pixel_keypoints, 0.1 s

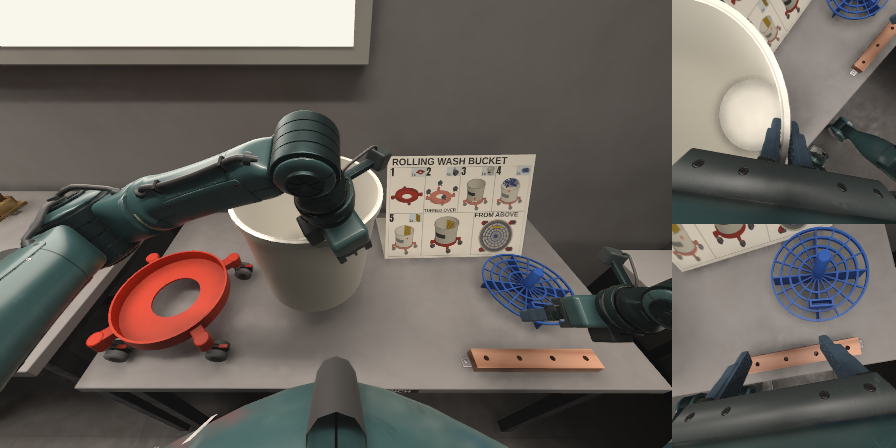R 427 180 495, -1 40 92, 100 -1 1, 94. L 18 33 412, 22 46 86, 44 74 -50, 11. Base. Head 0 42. Camera 629, 0 -74 -67

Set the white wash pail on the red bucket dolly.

R777627499 L492468502507528520501514503 B500500500 E500500
